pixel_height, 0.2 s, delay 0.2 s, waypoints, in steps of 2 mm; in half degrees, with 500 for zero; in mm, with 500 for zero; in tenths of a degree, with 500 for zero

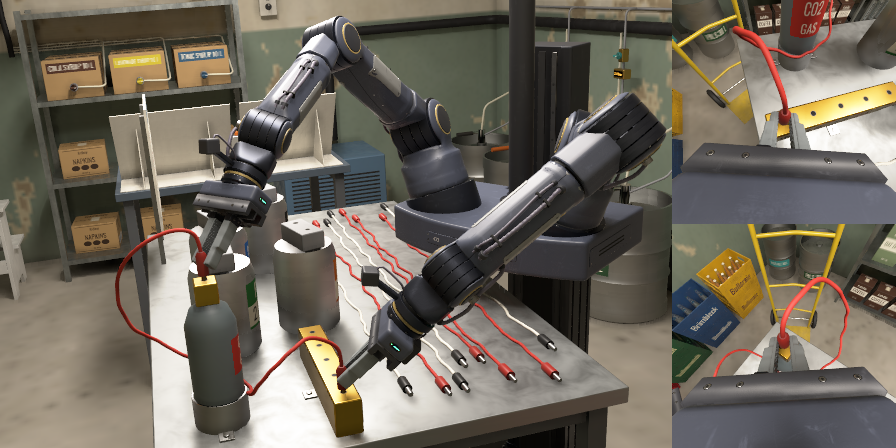R -220 376 1030, -41 70 -58, -81 1 58, 16. L -21 556 980, -71 70 8, 11 0 99, 15. Base. Camera 1447, -2 31 95, 100 7 0

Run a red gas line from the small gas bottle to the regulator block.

R207264530501500501485 L347379441500499500485 B501500501
